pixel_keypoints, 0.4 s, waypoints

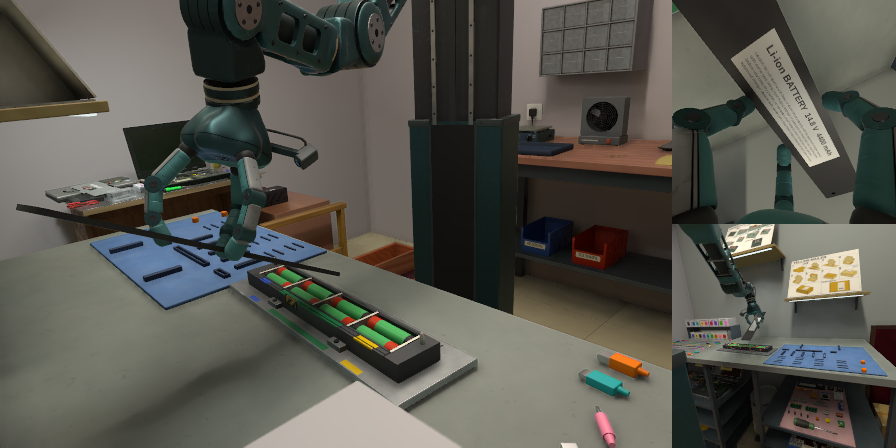R -141 19 514, -19 98 -11, -21 -15 -97, 76, tips 0 -43 152, 46 26 152, -37 22 152. Base. Camera 1161, -8 -95 -29

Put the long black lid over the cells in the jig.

R429366447441542411376523473t500507499i485492498m507495498 B500500500
